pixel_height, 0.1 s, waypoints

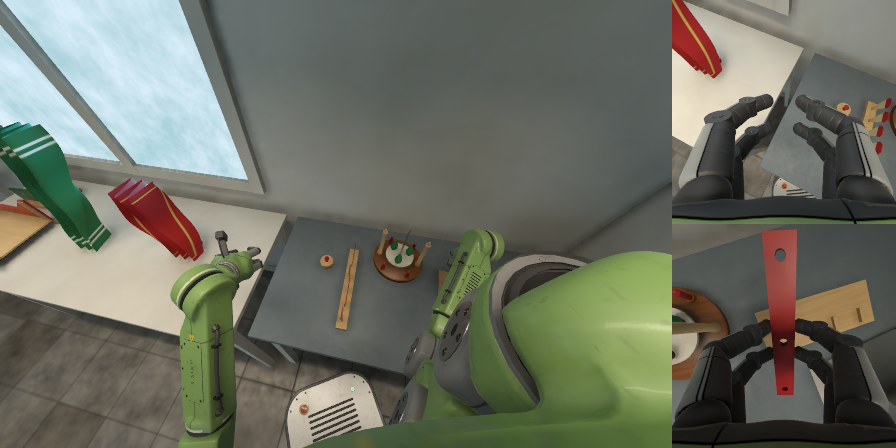R 450 699 381, 34 90 26, 83 -16 -53, 20, tips 18 -19 145, 18 17 145, -18 17 145, -18 -18 145. L -257 541 321, -15 71 69, 98 0 22, 24, tips 19 20 147, 18 -20 147, -18 -20 146, -18 20 146. Base. Camera 871, 0 77 63, 100 0 0

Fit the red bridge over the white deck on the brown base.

R450247212473444499485t500519492i500473487m500473488r500528486 L243256330500500500501i500500500m500499499r500501499 B500500500
